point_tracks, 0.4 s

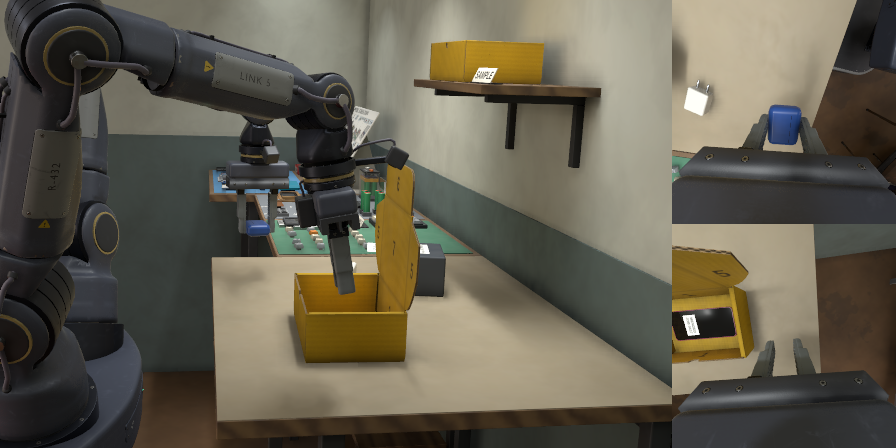R 10 71 1018, 14 97 20, 12 19 -97, 26. L -149 4 1519, -3 98 19, -96 2 -27, 43. Base. Camera 404, 3 -98 -19
0: (329.2, 185.7, 0.994)
1: (340.6, 274.6, 1.040)
2: (345.5, 284.0, 0.996)
10: (256.7, 161.3, 1.496)
11: (239.0, 225.4, 1.511)
12: (272.3, 224.7, 1.528)
base: (0.000, 0.000, 0.000)

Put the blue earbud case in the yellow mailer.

0: (329.5, 185.8, 0.994)
1: (340.9, 274.7, 1.041)
2: (345.8, 284.1, 0.996)
10: (278.0, 163.4, 1.411)
11: (260.1, 231.3, 1.426)
12: (292.7, 230.6, 1.442)
